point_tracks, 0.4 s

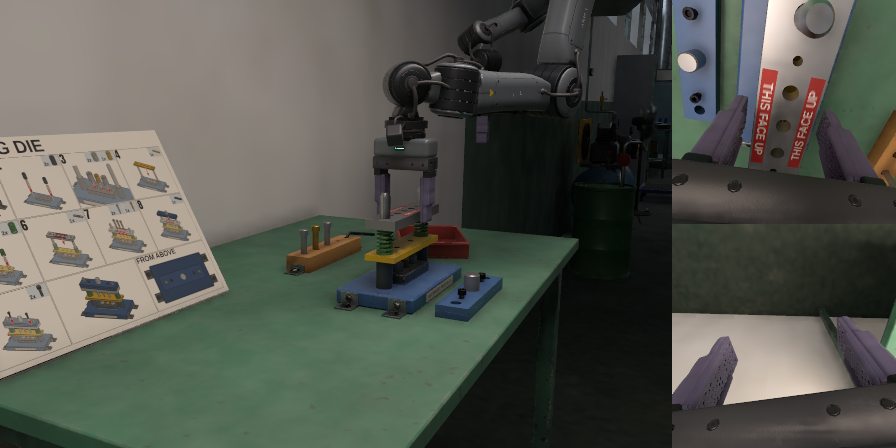R 415 -244 1854, 0 98 18, -27 17 -95, 94. L 113 -19 1084, 0 98 18, -89 -9 46, 66. Base. Camera 1160, 0 -98 -18
0: (483.3, 93.7, 1.833)
1: (482.7, 135.9, 1.908)
2: (480.3, 137.9, 1.801)
10: (404.7, 138.8, 1.063)
11: (379.4, 209.8, 1.104)
12: (427.7, 213.8, 1.065)
base: (0.000, 0.000, 0.000)

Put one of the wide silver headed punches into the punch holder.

0: (483.4, 93.6, 1.833)
1: (482.7, 135.9, 1.908)
2: (480.3, 137.8, 1.801)
10: (405.0, 134.5, 1.063)
11: (379.7, 205.7, 1.104)
12: (428.1, 209.5, 1.064)
